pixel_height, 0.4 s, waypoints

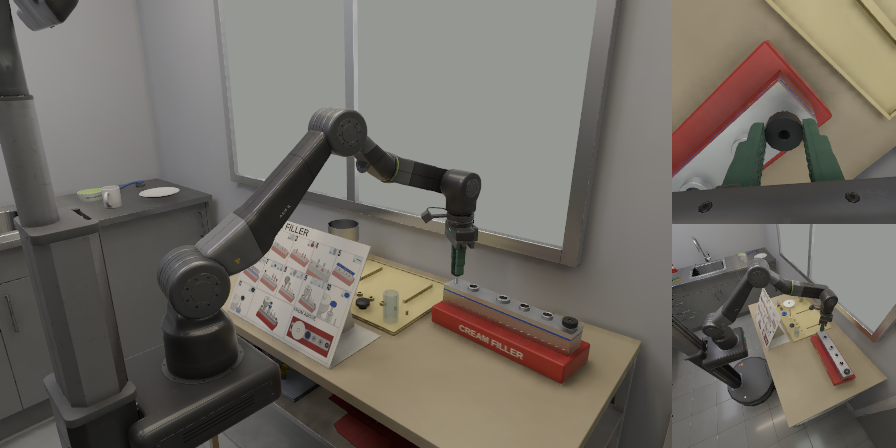R 312 510 1139, 0 100 0, -4 0 100, 30. Base. Camera 665, -1 32 95, 100 2 0

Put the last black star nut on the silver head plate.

R456268150500500500490 B500500500
